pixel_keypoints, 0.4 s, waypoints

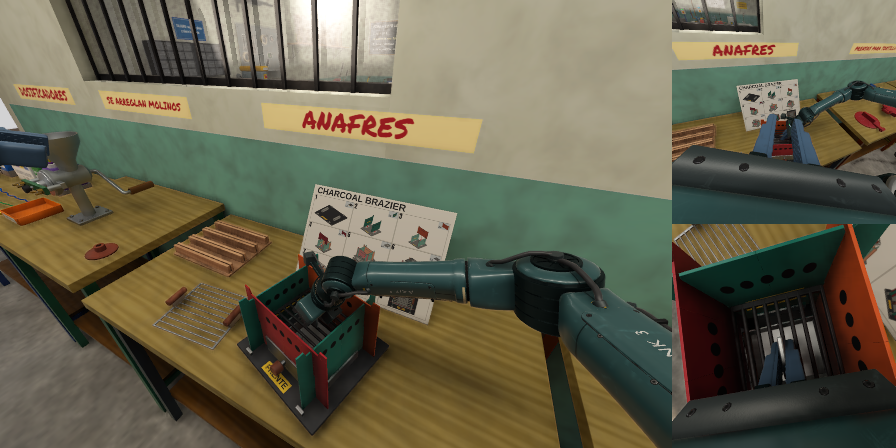R -64 215 637, -35 57 74, 69 -37 62, 6. L -302 -74 266, 73 -3 68, 59 52 -61, 22. Base. Camera 635, 0 -86 -52

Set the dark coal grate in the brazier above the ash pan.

R489605500465643491479626509 L070346499
